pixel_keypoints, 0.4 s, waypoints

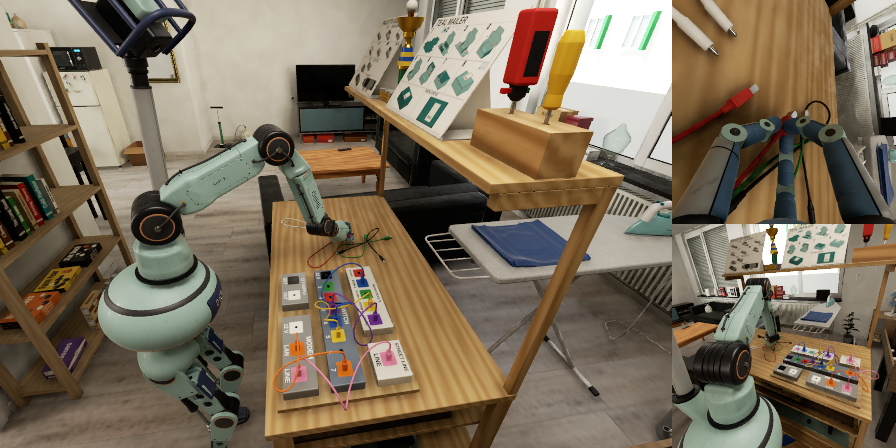R 53 46 1359, 45 16 88, 88 -23 -41, 7, tips 0 -12 147, 7 4 144, -11 10 147. Base. Camera 1580, 0 -87 -50

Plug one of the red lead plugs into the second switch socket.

R497498488508504487511503491t500507497i497498498m507492496 B500500500
